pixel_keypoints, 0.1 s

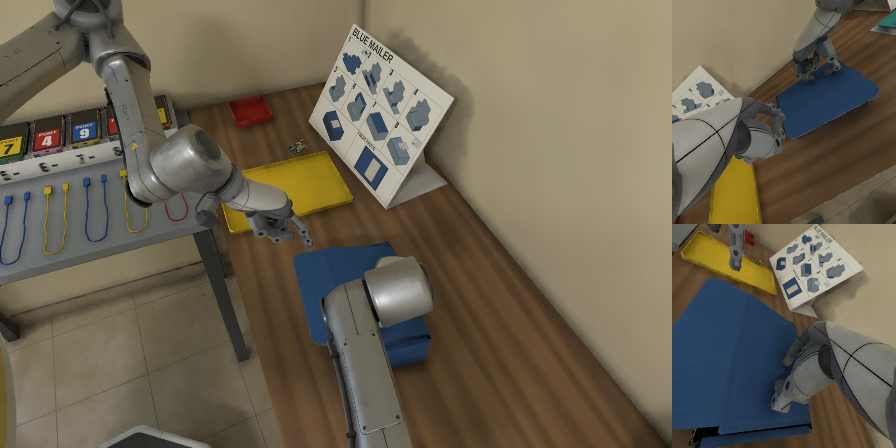R 87 145 812, 1 68 73, 17 -72 67, 14, tips 16 29 122, 18 73 124, 7 47 81, -11 44 72. L -119 38 816, -8 70 71, -94 20 -29, 0, tips 27 -85 101, 31 -119 131, 5 -44 70, -11 -41 63. Base. Camera 795, -1 -68 -74

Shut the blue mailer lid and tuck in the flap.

R552558500546633498548605503t499496500i499503500m500500500r500499500 L433461495427535495438533496t500500500i500500500m500500499r500500500 B500500500
